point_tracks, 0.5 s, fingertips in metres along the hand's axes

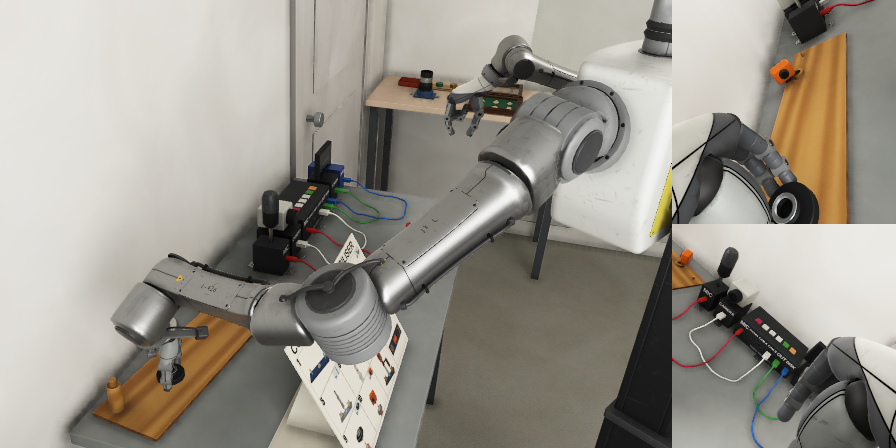R 329 -246 1659, -2 88 48, -99 -10 14, 16, tips 15 28 134, 16 73 135, 7 46 80, -11 43 71. L -304 270 1153, -4 88 47, 16 47 -87, 43, tips 13 -18 134, 26 -78 135, 6 -78 135, -11 -47 60. Base. Camera 1703, 3 -88 -48
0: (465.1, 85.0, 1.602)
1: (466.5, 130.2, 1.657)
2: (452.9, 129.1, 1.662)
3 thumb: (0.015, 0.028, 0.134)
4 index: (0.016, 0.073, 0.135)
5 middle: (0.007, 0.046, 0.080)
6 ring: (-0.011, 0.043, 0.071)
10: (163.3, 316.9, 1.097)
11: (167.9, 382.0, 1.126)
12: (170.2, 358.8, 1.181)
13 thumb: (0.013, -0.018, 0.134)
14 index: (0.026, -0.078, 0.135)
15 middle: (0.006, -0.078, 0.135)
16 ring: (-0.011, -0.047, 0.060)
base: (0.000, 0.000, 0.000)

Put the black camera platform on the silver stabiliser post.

0: (465.1, 85.0, 1.602)
1: (466.5, 130.2, 1.657)
2: (452.9, 129.2, 1.662)
3 thumb: (0.014, 0.028, 0.134)
4 index: (0.017, 0.073, 0.135)
5 middle: (0.007, 0.047, 0.080)
6 ring: (-0.011, 0.043, 0.072)
10: (209.7, 263.2, 1.135)
11: (209.9, 324.8, 1.171)
12: (217.5, 309.6, 1.213)
13 thumb: (0.013, -0.035, 0.131)
14 index: (0.025, -0.068, 0.133)
15 middle: (0.006, -0.070, 0.133)
